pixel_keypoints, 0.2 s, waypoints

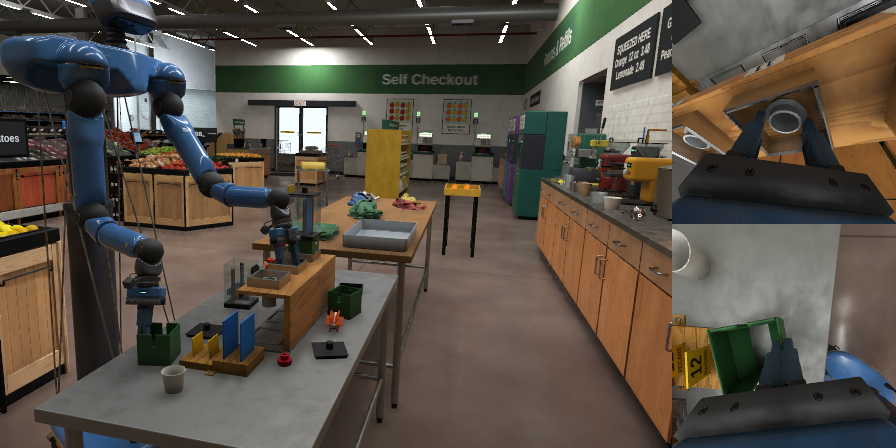R -532 298 1399, -3 99 -14, -100 -3 1, 4. L -157 135 1691, 16 98 -8, 74 -7 67, 52. Base. Camera 634, 3 -98 -18

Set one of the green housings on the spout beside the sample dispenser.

R312585499312651499306650499 L446499501459550499444553503 B500500500
